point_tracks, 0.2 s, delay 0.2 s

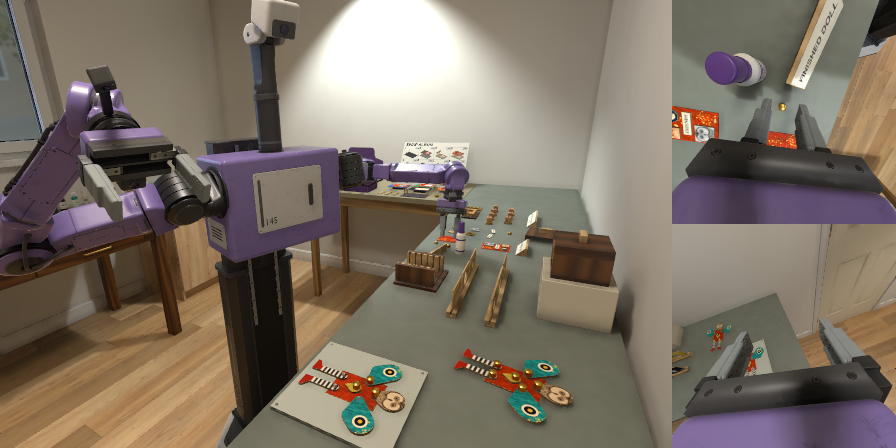R -211 -33 439, 66 61 -43, -68 24 -69, 94. L 399 35 1279, -7 99 11, -87 -11 48, 35. Base. Camera 472, -4 -96 -29
0: (120.6, 144.0, 0.490)
1: (204.5, 187.3, 0.478)
2: (108.3, 205.5, 0.399)
10: (451.6, 199.1, 1.266)
11: (440.2, 232.1, 1.293)
12: (456.1, 234.1, 1.266)
base: (0.000, 0.000, 0.000)

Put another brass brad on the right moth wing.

10: (451.5, 206.6, 1.273)
11: (440.0, 239.2, 1.300)
12: (455.8, 241.4, 1.273)
